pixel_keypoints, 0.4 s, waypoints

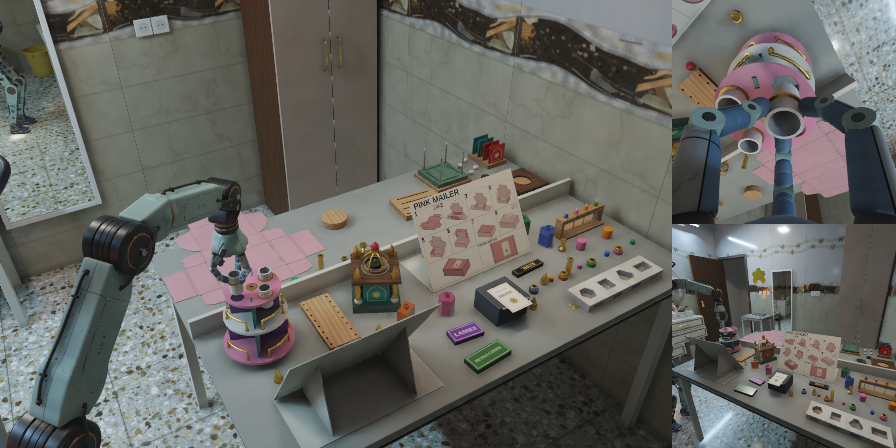R -266 136 1565, 3 83 55, -80 -31 52, 31, tips 0 -23 147, 20 12 146, -21 11 146. Base. Camera 1271, -4 -83 -56

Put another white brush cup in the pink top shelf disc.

R394526505403585507395577502t501509497i490494496m508495497 B500500500
